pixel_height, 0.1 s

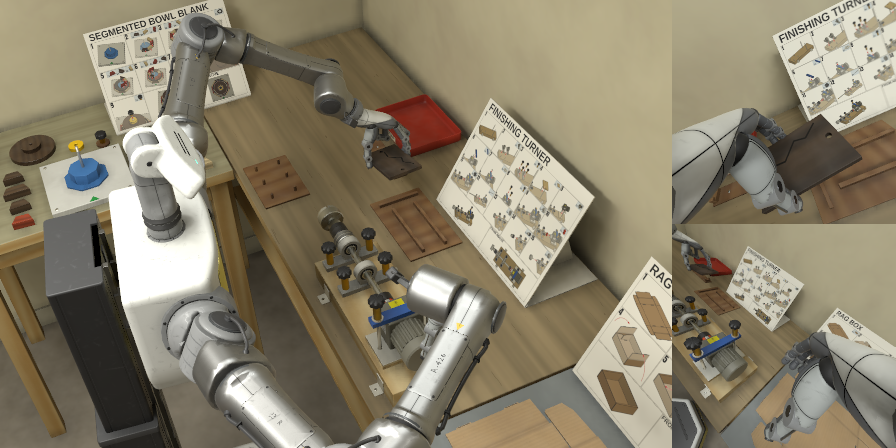R 88 1189 1020, -24 97 6, 74 14 65, 89, tips 10 -2 134, 25 104 136, 6 104 135, -12 104 131. L 12 1364 1767, 11 98 -17, -89 2 -46, 84, tips 11 -2 134, 26 -102 136, 7 -102 135, -11 -47 60. Base. Camera 1492, -6 66 74, 100 9 0

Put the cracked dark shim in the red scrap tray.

R444335303500500500499t500499500m500501499r500500500 L385153137505491505485t502466497i499517501m500519498r500500500 B500500500
